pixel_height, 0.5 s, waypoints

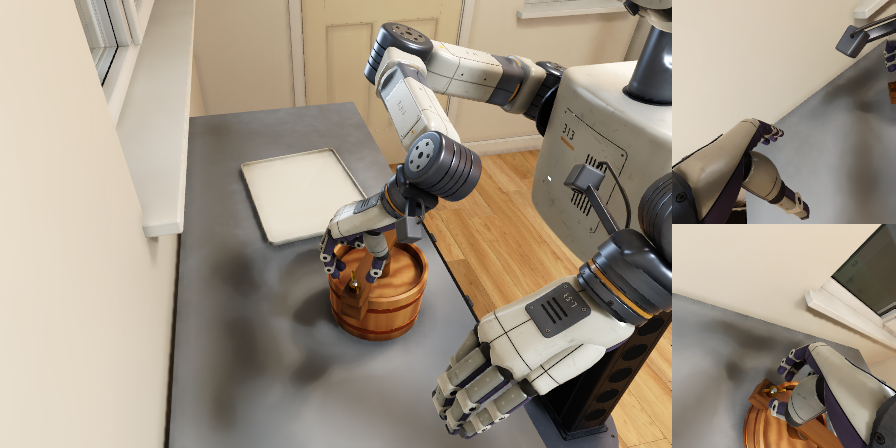R 25 512 521, 0 100 0, -95 0 31, 35, tips 16 21 124, 24 74 125, 6 70 124, -10 40 66, -22 39 60. L 157 411 263, 0 100 0, 98 0 21, 96, tips 15 12 123, 21 -106 124, 4 -106 125, -13 -107 122, -28 -104 102. Camera 694, 0 63 78, 100 0 0

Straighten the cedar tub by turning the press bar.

R366242195500500500504t499498500i500501500m500505501r500500499l500500501 L501384283
